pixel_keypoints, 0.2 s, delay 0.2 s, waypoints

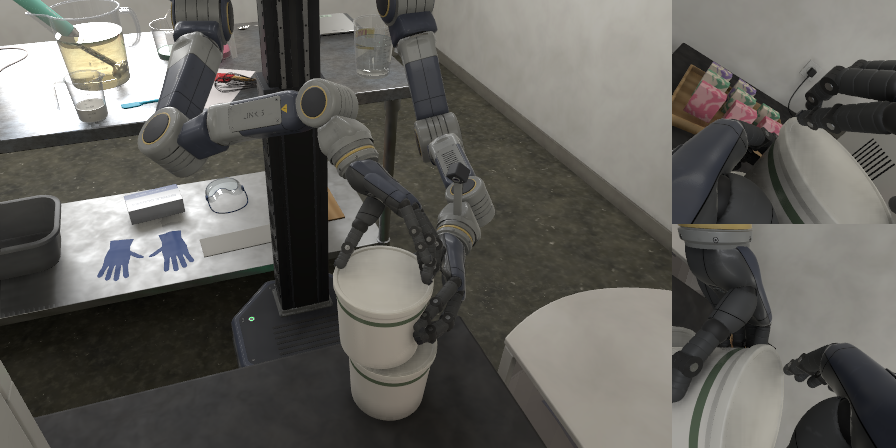R 64 57 731, -18 98 -11, 96 14 -25, 96, tips 15 -12 123, 21 104 125, 4 105 125, -13 106 121, -28 104 103. L 87 105 778, -88 43 -22, -44 -54 71, 96, tips 15 18 119, 21 -108 123, 4 -106 125, -12 -102 122, -28 -101 104. Camera 750, 0 -79 -61

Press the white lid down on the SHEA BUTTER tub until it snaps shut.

R561437506505558506590580506t501501500i500501500m500500500r500500500l500500500 L631554500540573501583652501t500495501i500506502m500502501r500501500
